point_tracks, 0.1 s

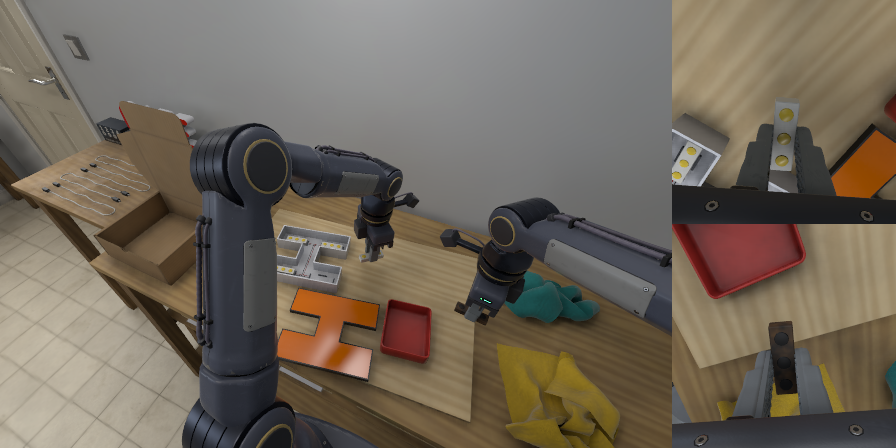R 262 163 581, 0 72 69, 53 -58 61, 17. L 88 72 757, 1 72 69, 27 67 -69, 17. Base. Camera 666, 0 -72 -69
0: (495.8, 269.7, 0.498)
1: (470.1, 316.1, 0.570)
2: (475.1, 301.5, 0.592)
10: (374.6, 216.6, 0.674)
11: (373.2, 257.6, 0.745)
12: (368.0, 246.7, 0.770)
base: (0.000, 0.000, 0.000)

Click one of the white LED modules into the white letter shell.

0: (495.8, 269.7, 0.498)
1: (471.3, 312.7, 0.575)
2: (474.0, 304.8, 0.587)
10: (355.8, 218.8, 0.670)
11: (354.4, 257.6, 0.746)
12: (353.1, 251.2, 0.760)
